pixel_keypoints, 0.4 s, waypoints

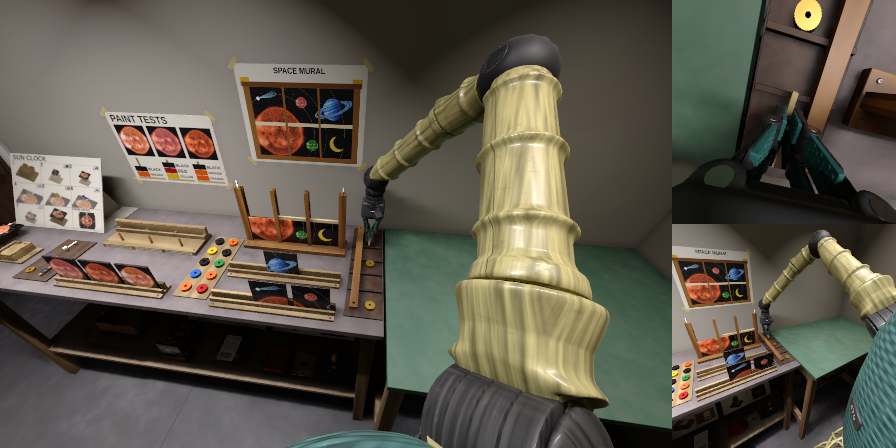R 132 41 1002, -2 85 53, -99 -11 13, 6. Base. Head -38 37. Camera 661, 0 -80 -60

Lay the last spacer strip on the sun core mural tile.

R541412406538462413535460417 B500500500
